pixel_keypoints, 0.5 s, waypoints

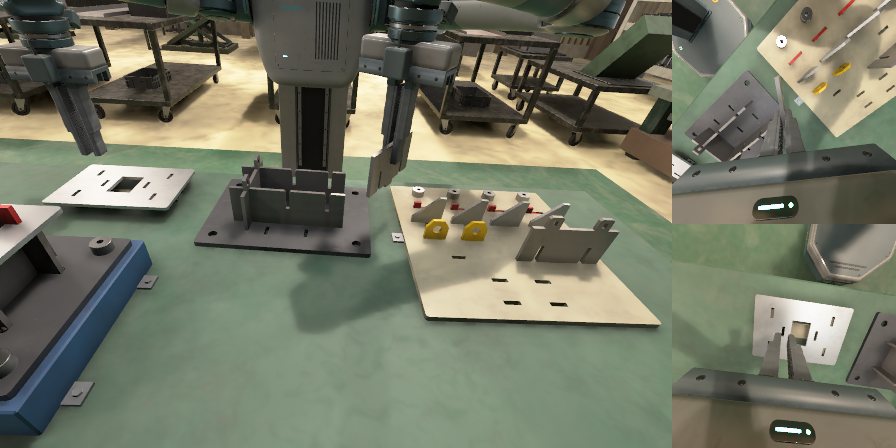R -449 -141 594, -6 80 60, 100 4 3, 13. L 92 -115 531, -5 80 59, 82 37 -43, 6. Camera 358, 6 -80 -60

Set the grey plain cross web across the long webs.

R228281500 L454260522462377529451375509
